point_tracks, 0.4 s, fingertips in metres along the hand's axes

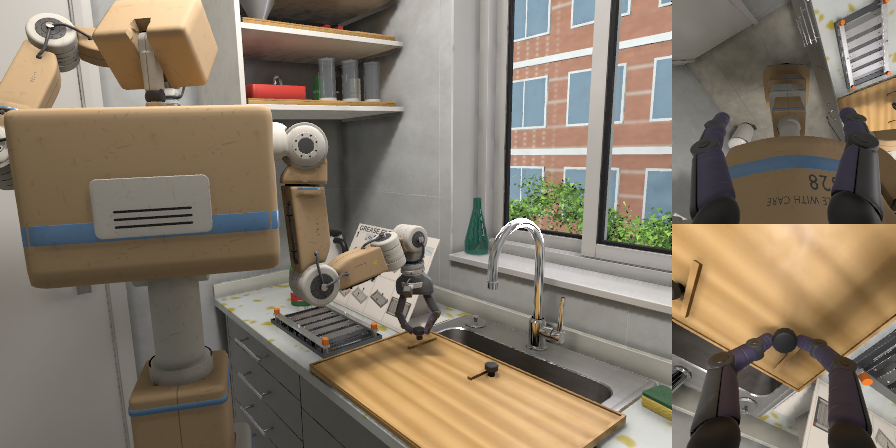R 209 265 1135, 13 98 16, -91 6 40, 23, tips 0 -20 145, 0 20 146. L -411 -134 1145, 4 98 17, 98 -7 19, 126, tips 0 75 146, 0 -74 147. Base. Camera 552, -4 -98 -17
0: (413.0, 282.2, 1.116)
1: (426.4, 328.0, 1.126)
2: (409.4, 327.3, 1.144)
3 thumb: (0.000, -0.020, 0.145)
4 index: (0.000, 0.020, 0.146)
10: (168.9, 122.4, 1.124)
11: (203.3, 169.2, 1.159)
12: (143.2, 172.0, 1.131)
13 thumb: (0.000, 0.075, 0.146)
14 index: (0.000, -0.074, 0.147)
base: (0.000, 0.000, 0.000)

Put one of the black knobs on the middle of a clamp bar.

0: (388.5, 273.3, 1.202)
1: (398.1, 314.8, 1.223)
2: (387.5, 315.3, 1.228)
3 thumb: (0.000, -0.011, 0.142)
4 index: (0.000, 0.007, 0.141)
10: (168.8, 122.4, 1.124)
11: (203.2, 169.3, 1.159)
12: (143.1, 172.0, 1.130)
